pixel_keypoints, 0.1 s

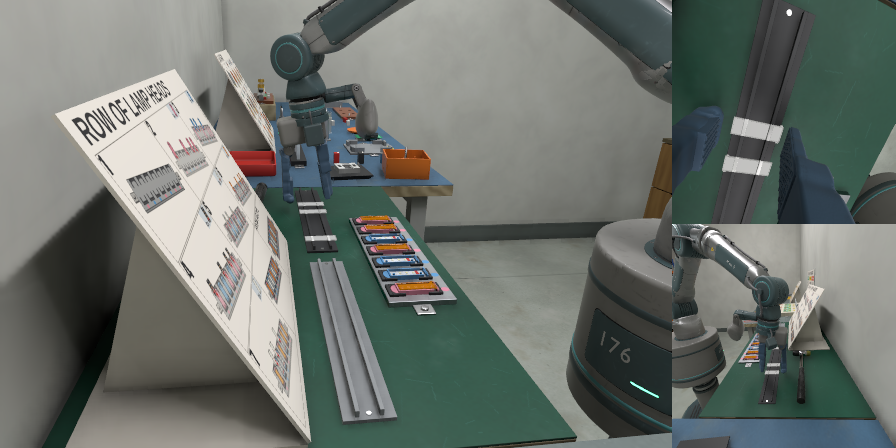R -25 -62 936, 16 91 37, 98 -20 7, 56. Base. Camera 310, 2 -94 -35

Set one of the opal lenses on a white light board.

R475368504 B500500500
